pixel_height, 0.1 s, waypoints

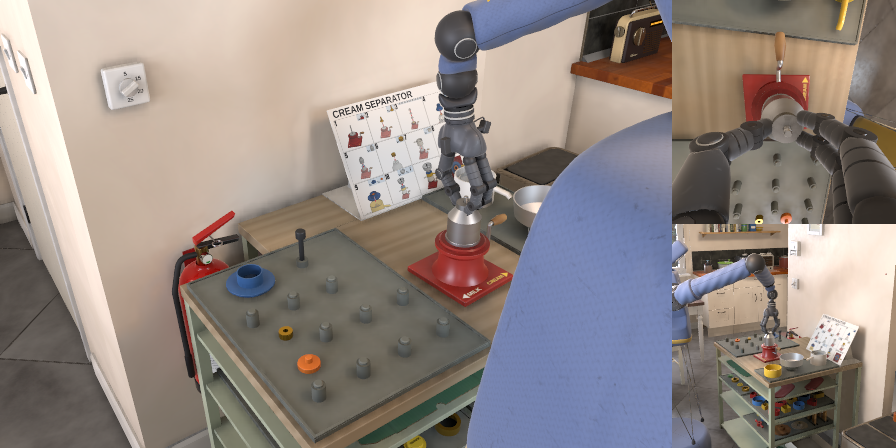R 256 650 1193, 12 99 -6, 56 -12 -82, 28, tips 0 -25 176, 15 25 177, -15 26 178. Base. Camera 849, -1 51 86, 100 3 0

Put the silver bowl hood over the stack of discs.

R464199197500500501507t500496500i500504500m500504500 B500500500
